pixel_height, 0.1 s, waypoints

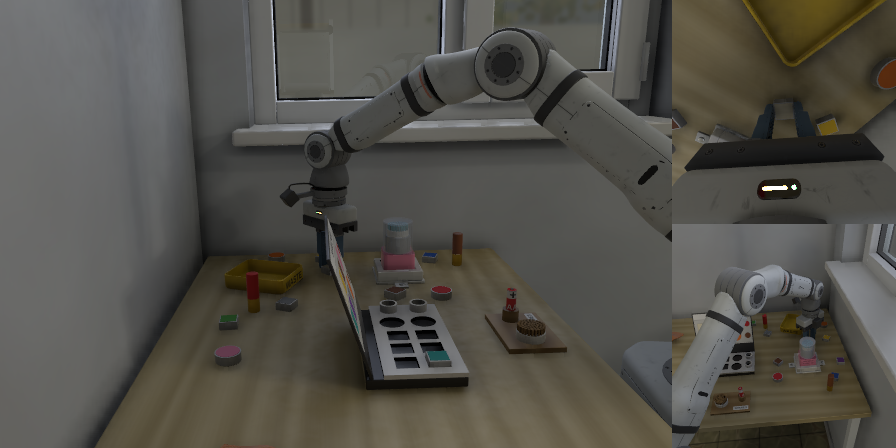R -18 358 1063, 0 100 0, -63 0 77, 28. Base. Camera 377, -1 25 97, 100 2 0

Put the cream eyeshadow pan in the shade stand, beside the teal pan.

R331259027500501500497 B500500500
